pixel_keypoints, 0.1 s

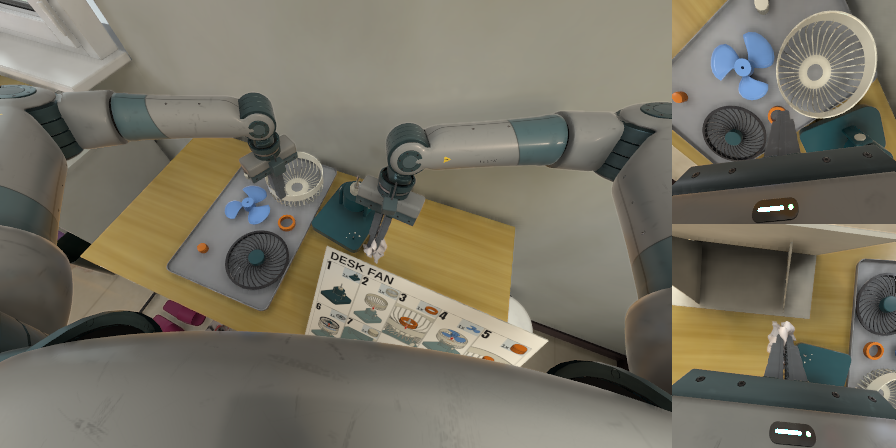R 94 46 644, -12 68 72, -89 -40 23, 4. L -159 -89 752, 0 49 87, 77 -56 31, 0. Base. Head 6 60. Camera 1510, 0 -49 -87

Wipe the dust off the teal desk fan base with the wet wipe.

R576499480560560458555556456 L459429524467466520462471520 B500500500
